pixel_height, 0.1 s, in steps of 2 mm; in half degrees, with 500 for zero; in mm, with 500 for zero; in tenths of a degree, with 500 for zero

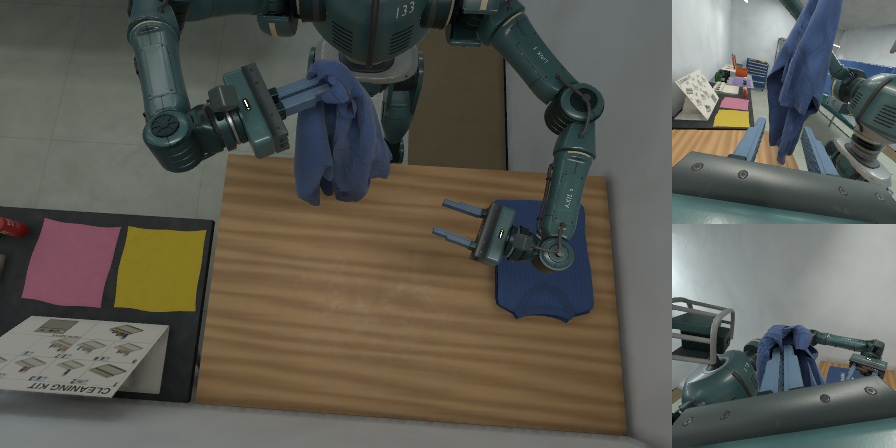R -23 496 302, 90 8 42, 42 -1 -91, 3. L 205 774 185, -92 10 38, 38 -1 93, 50. Base. Camera 2018, -1 98 22, 100 1 0

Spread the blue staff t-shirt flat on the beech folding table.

R322086761500499501498 L443217622 B500500500
